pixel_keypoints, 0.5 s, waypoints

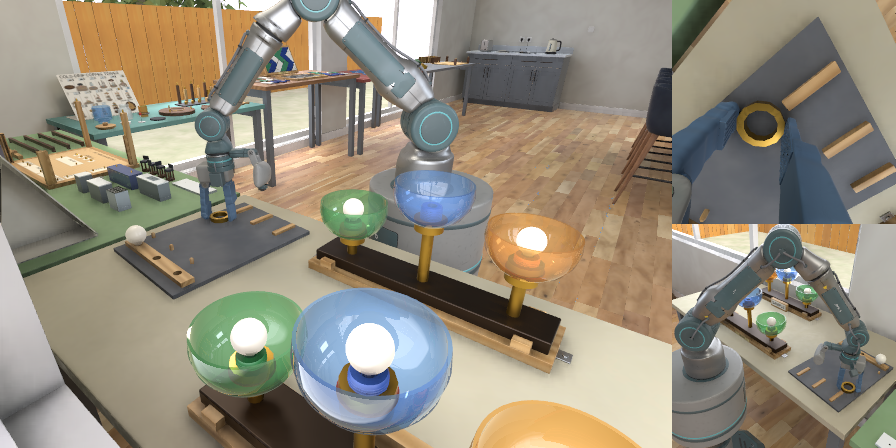R -290 -23 1087, 5 90 43, 99 0 -12, 55. Base. Camera 484, 1 -90 -44

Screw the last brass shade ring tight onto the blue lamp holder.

R386417495383481495405481496 B499500500
